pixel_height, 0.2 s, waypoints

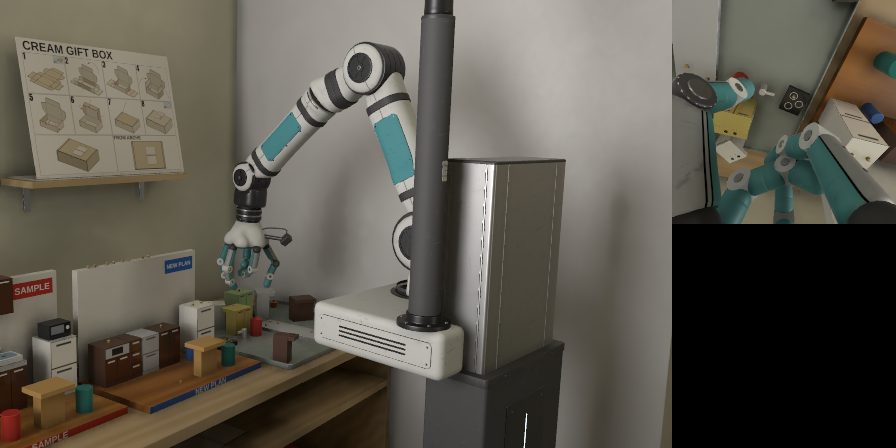R -208 373 1621, -7 100 3, -94 -5 -34, 65, tips 0 -56 147, -14 4 121, 19 27 146, -19 26 147, 20 7 92. Base. Camera 534, 0 14 99, 100 -3 0

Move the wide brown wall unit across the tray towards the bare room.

R257278159498536500499t500500500i498501498m500500500r500500500l500500501 B500500500
